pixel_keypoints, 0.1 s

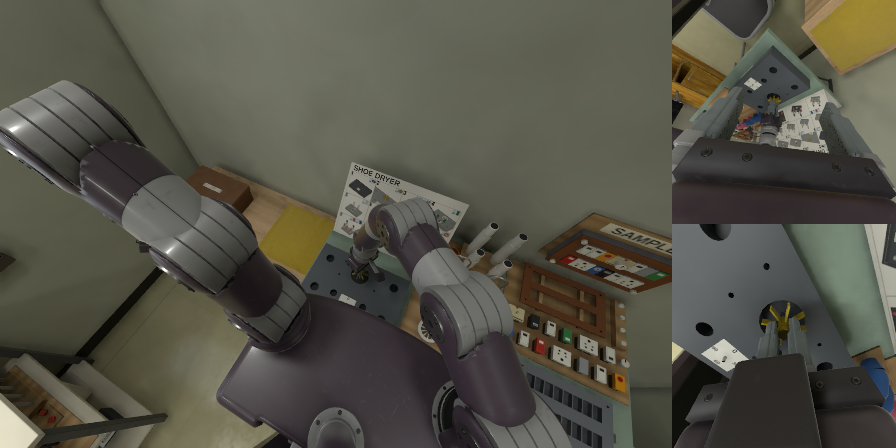R 85 157 930, 0 52 85, 77 -54 33, 15. L -295 62 684, 44 42 79, -14 -84 53, 94. Base. Camera 967, 0 -53 -85

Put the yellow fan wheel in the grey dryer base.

R526545501522569503526564498 L342506500
